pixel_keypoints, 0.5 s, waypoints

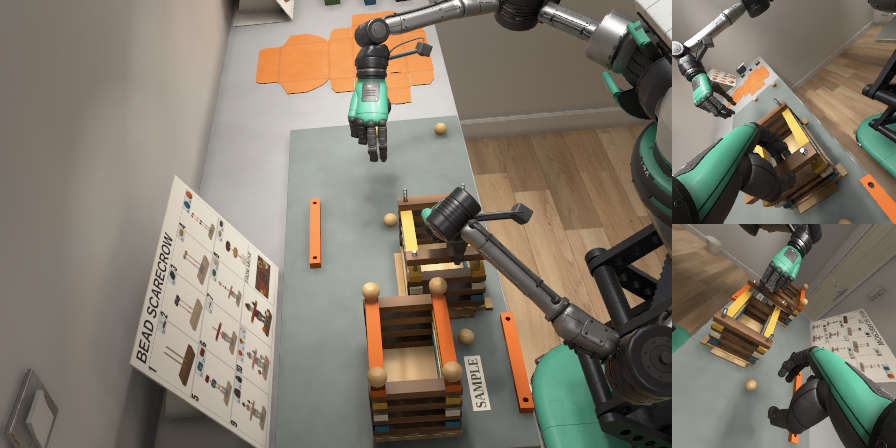R 89 -154 1445, 10 74 66, -14 67 -73, 44, tips 15 17 124, 23 76 125, 6 76 125, -9 40 65, -21 39 59. L 209 48 1245, 12 70 70, -2 71 -70, 16, tips 15 -32 124, 23 -64 125, 6 -63 125, -9 -40 61, -19 -36 57. Base. Camera 1886, -10 -74 -67

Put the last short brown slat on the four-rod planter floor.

R539308500t500500500i500500500m500499500r500500499l500500500 L618479514619559516618546508t503477491i499511496m500512495r500500500l501500500
